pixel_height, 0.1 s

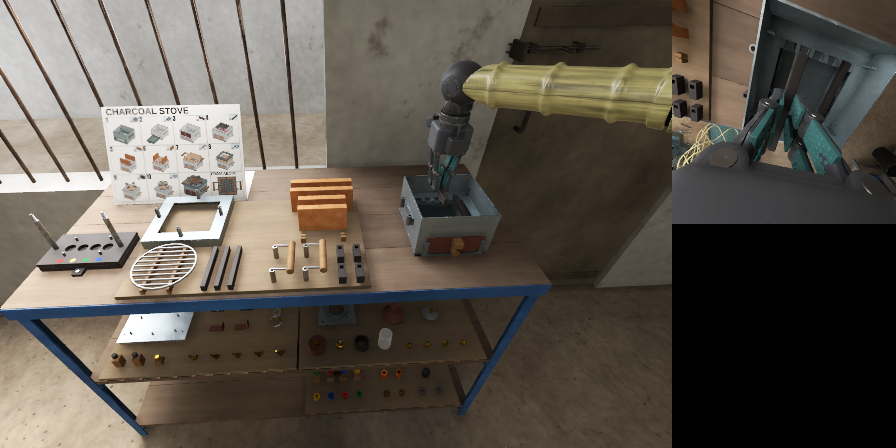R 258 431 694, -1 100 0, 100 1 7, 12. Base. Head -9 39. Camera 618, 0 64 77, 100 0 0

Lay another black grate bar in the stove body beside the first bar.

R454184163500500499488 E501500
